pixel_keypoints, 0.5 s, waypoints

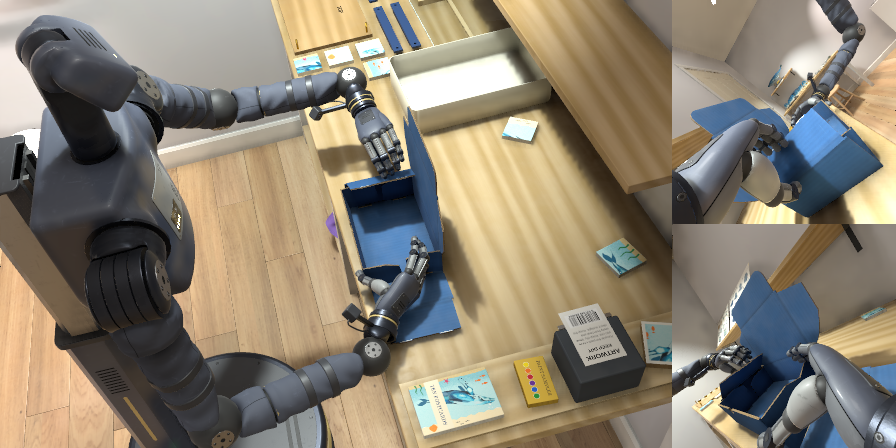R 105 69 1502, -22 -61 77, 85 -50 -16, 96, tips 15 -19 119, 21 113 120, 6 114 121, -6 115 117, -28 106 101. L 107 -121 1621, 44 88 21, -1 -23 97, 55, tips 15 -12 124, 21 -81 125, 4 -82 126, -13 -83 121, -27 -84 109. Base. Camera 2030, -13 -65 -75

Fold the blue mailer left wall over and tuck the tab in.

R568611503526571502576531504t500501500i500501500m499500500r494494503l500500499 L525363486549420500553441500t500500500i499499501m500500500l500500501 B500500500
